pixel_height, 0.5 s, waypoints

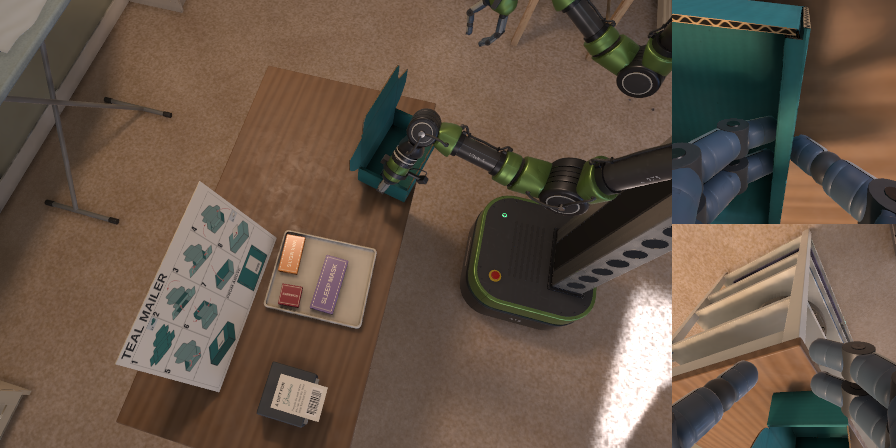R 394 1023 995, -33 93 -18, 77 15 -62, 31, tips 0 -25 145, 12 24 147, -12 24 146. L 121 1128 583, -17 97 18, -49 7 -87, 5, tips 0 11 145, 12 -11 146, -12 -11 147. Base. Camera 1197, -1 93 37, 100 1 0

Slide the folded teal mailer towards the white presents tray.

R476034174t500500500i500500500m500500500 L360198069500507501495t500489495i500508497m500511496 B500500500
